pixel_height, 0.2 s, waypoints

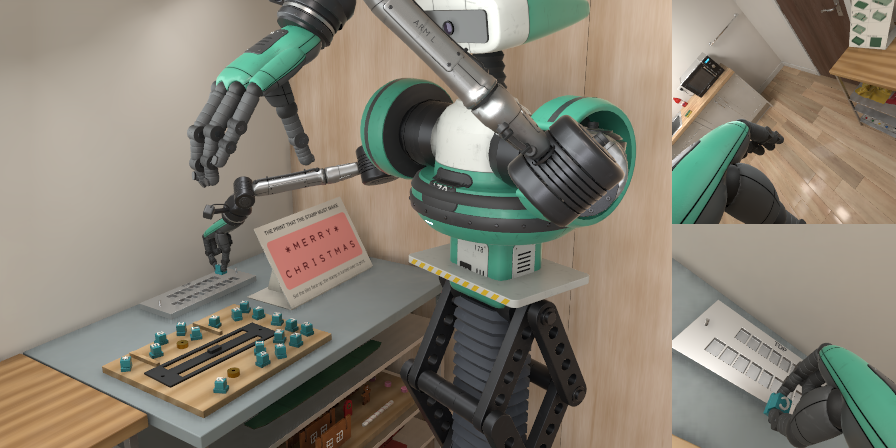R -317 629 1718, 5 100 -4, -78 6 62, 5, tips 15 33 124, 15 61 125, 6 45 63, -10 43 56, -22 42 51. L -87 153 721, 0 100 0, 84 0 54, 96, tips 15 12 123, 21 -106 124, 4 -106 125, -13 -107 122, -28 -104 102. Base. Camera 728, -1 29 96, 100 3 0

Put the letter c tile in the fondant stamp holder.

R225258098501499500495t502516495i503484494m500500500r500500500l501499500 L254161575 B500500500
